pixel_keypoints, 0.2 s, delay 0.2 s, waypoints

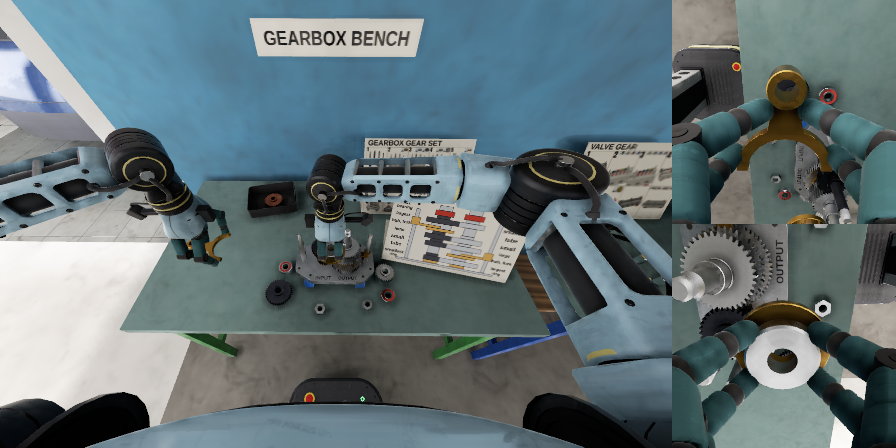R -12 60 566, 1 63 78, -1 78 -63, 30, tips 20 -24 130, 19 23 130, -19 24 131, -19 -26 131. L -270 47 483, 0 62 79, 0 -79 62, 15, tips 19 16 129, 19 -14 128, -19 -37 131, -19 38 131. Base. Head 0 52. Camera 728, 0 -62 -78

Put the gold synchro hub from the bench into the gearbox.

R481446557484489540484504557t499513496i500479492m500479493r500522493 L344476500376525491373538509t500497499i500504499m500522496r500478496 B499500499 E500498
